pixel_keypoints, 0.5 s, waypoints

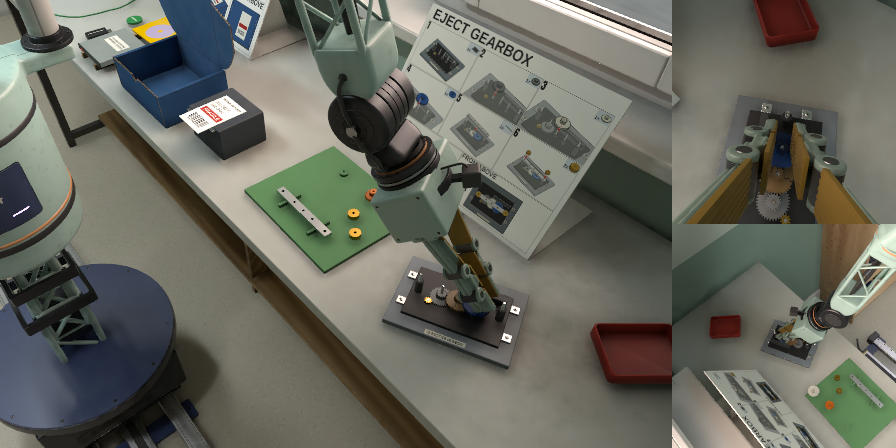R 219 103 858, 52 73 45, -39 66 -64, 17. Camera 757, 0 -69 -72

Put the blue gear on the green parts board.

R609514500645589496641610504
